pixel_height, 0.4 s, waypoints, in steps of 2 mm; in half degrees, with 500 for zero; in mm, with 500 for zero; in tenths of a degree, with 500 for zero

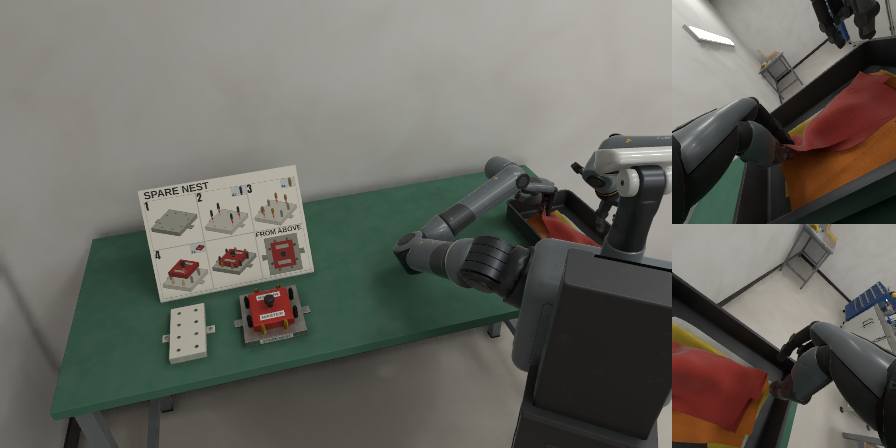R 679 849 1135, -7 100 0, 97 7 24, 19, tips 17 21 124, 26 71 125, 6 44 75, -13 41 67. L 572 902 1298, 28 96 5, -93 28 -23, 0, tips 15 -38 124, 24 -50 125, 6 -45 64, -14 -42 56. Base. Camera 1778, -3 58 82, 100 6 0

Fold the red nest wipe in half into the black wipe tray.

R609226465500500500501t500500500i500500500m500500500r500500500 L544211438500500499500t504483494i499515493m500500500r500500501 B500500500
